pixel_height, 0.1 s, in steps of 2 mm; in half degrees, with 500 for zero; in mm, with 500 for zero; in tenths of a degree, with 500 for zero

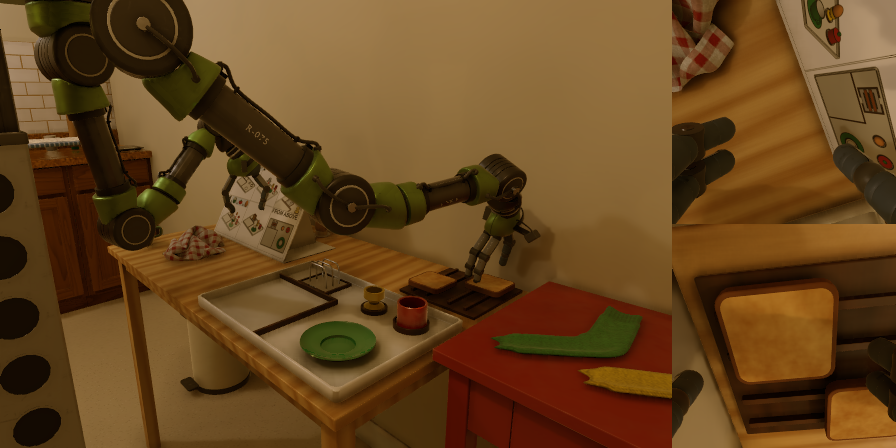R 341 375 972, -14 97 17, -76 0 -65, 107, tips 0 -62 146, 12 62 147, -12 61 147. L -257 289 1255, 0 100 0, 97 0 23, 63, tips 0 41 145, 12 -40 147, -12 -39 147. Base. Camera 1201, 0 27 96, 100 2 0

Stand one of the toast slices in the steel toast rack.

R488268410500500500501t500500500i500500500m500500500 L246205456500500500501t500500500i500500500m500500500 B500500500
